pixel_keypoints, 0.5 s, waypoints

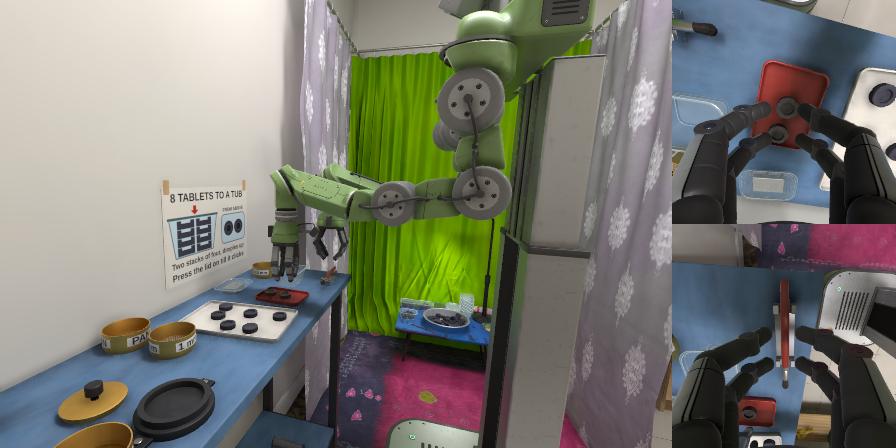R -17 102 1048, -3 99 15, 98 6 -19, 22, tips 18 -19 147, 18 19 147, -18 19 147, -18 -19 147. L -138 139 874, -3 99 15, -10 15 -98, 25, tips 18 21 146, 18 -20 147, -18 -20 147, -18 20 147. Base. Camera 338, 3 -99 -15

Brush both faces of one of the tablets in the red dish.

R494511500486563501501565499t500500500i500500500m500500500r500500500 L449532503446599502450591502t500500500i500500500m500500500r500500500 B500500500
